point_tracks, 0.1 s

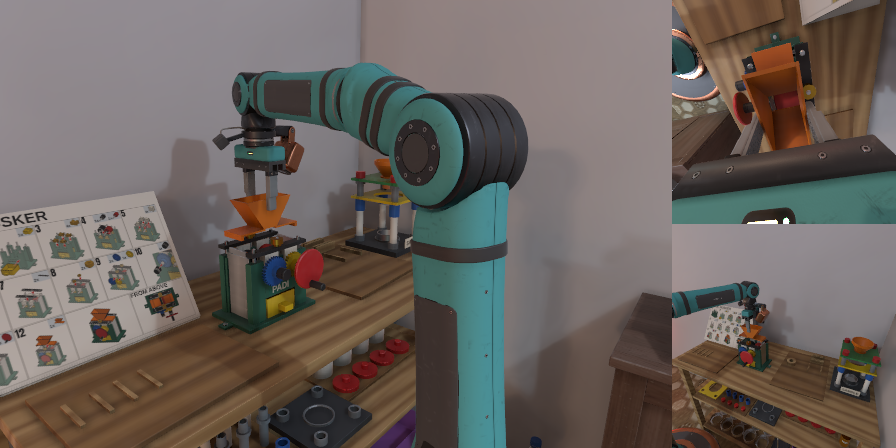R -161 -47 996, -1 97 26, -77 -17 62, 55. Base. Camera 464, 0 -97 -26
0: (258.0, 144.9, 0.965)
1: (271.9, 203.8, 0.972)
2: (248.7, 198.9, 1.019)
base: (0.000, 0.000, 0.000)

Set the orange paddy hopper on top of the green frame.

0: (258.5, 152.9, 0.970)
1: (270.8, 211.0, 0.980)
2: (250.7, 206.5, 1.021)
